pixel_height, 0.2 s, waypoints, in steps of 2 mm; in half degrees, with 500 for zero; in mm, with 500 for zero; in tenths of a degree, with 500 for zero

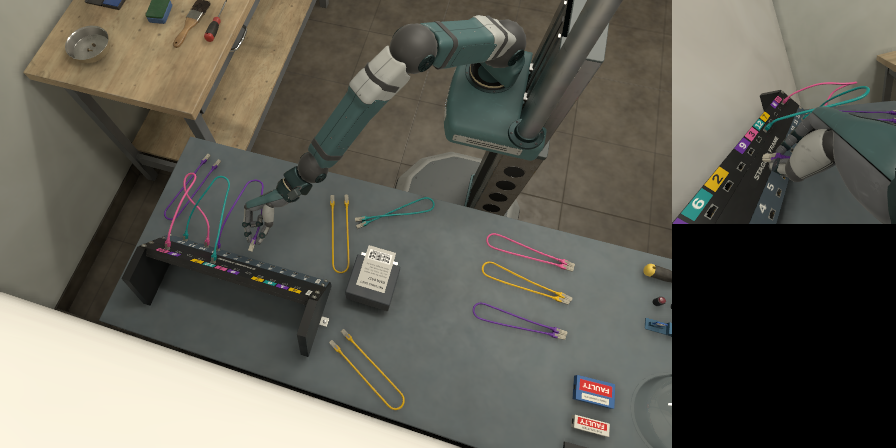R -265 1096 412, -22 52 -82, -96 5 29, 2, tips 15 35 124, 16 59 126, 6 45 64. Base. Camera 2090, -5 93 38, 100 5 0

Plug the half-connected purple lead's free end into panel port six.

R244242503507498493498t501510497i502488496m500500500 B500500500
